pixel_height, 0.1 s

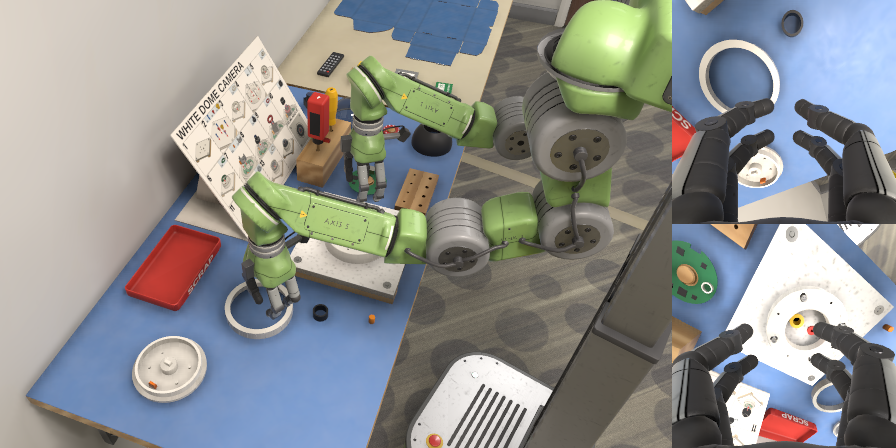R 74 891 959, -1 100 -5, 27 -5 -96, 59, tips 18 -38 147, 18 37 147, -18 37 147, -18 -37 147. L -100 912 673, 0 100 0, 63 0 -78, 19, tips 18 18 146, 18 -18 146, -18 -18 146, -18 18 146. Base. Camera 1042, 1 72 69, 100 -2 0

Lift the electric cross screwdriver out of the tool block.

R349168177501481500505t500498500i500503500m500503500r500497500 L272299130500500500501t500500500i500499500m500500500r500501500 B500500500
